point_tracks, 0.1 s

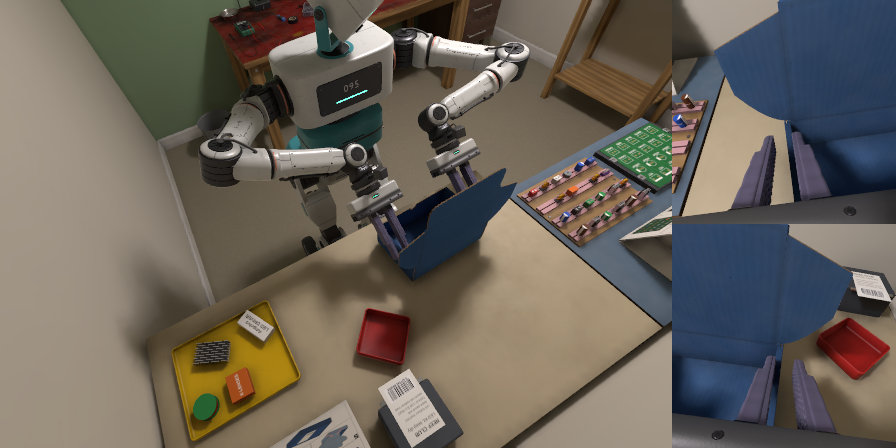R 160 68 835, 47 88 6, -85 47 -23, 22. L 371 -47 892, 46 88 6, -86 46 -23, 22. Base. Camera 824, -10 -59 -80
0: (377.3, 207.6, 0.827)
1: (406.7, 246.2, 0.840)
2: (392.9, 254.7, 0.830)
10: (455.4, 164.5, 0.884)
11: (469.3, 208.7, 0.887)
12: (481.4, 201.5, 0.897)
base: (0.000, 0.000, 0.000)

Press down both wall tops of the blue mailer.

0: (377.1, 207.6, 0.825)
1: (406.2, 246.6, 0.837)
2: (392.6, 254.8, 0.828)
10: (455.8, 164.2, 0.883)
11: (470.0, 208.4, 0.886)
12: (481.9, 201.2, 0.896)
